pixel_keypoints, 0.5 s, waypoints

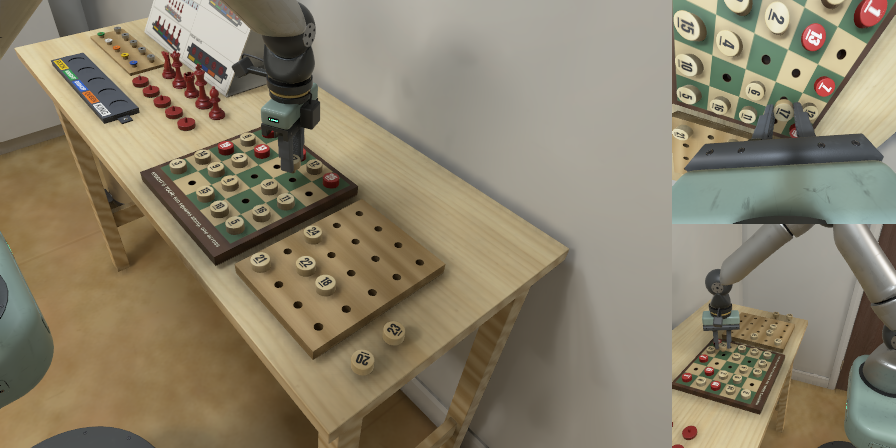R -75 -111 887, -3 73 68, 39 -62 69, 27. Camera 588, 4 -73 -68

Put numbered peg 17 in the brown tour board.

R454326518453421527459413506
